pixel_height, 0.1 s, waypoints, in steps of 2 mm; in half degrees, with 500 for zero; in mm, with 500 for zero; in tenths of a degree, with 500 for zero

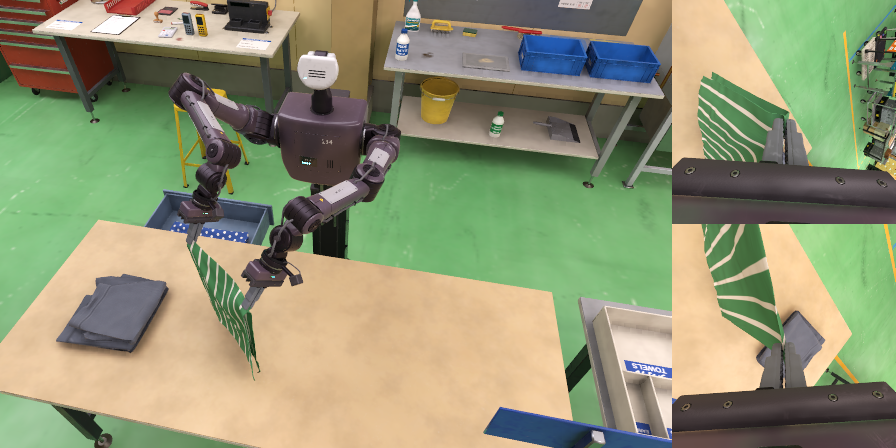R -413 994 896, -38 87 -32, -66 -50 -56, 3. L -218 996 673, -50 75 -43, -57 -66 -49, 2. Base. Camera 2217, 1 72 70, 100 -1 0

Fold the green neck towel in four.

R191238611500500500502 L248303611500500500498 B500500500
